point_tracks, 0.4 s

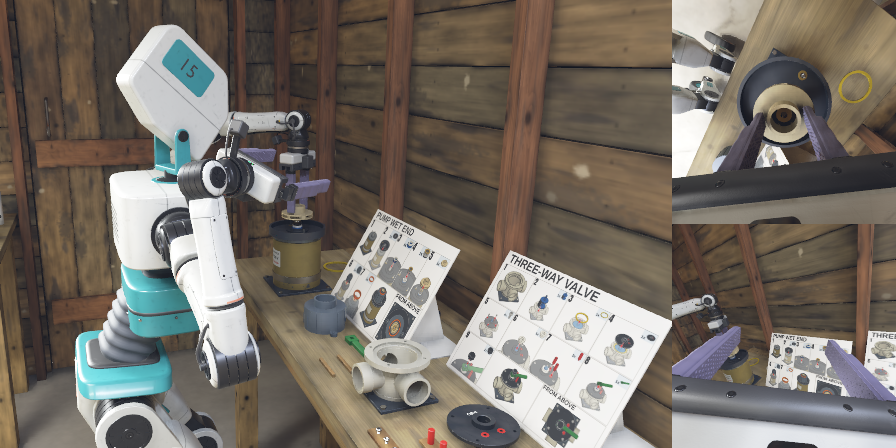R -79 -105 1167, 52 -13 85, 79 47 -41, 128. L -117 -52 1802, -3 97 25, 49 -21 85, 58. Base. Camera 656, 2 -97 -25
0: (256.3, 173.2, 1.065)
1: (266.8, 153.4, 1.197)
2: (324.3, 186.0, 1.137)
10: (296.9, 166.4, 1.772)
11: (303.2, 203.5, 1.835)
12: (289.3, 208.2, 1.769)
base: (0.000, 0.000, 0.000)

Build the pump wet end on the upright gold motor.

10: (296.9, 166.4, 1.772)
11: (301.6, 204.1, 1.826)
12: (291.1, 207.6, 1.777)
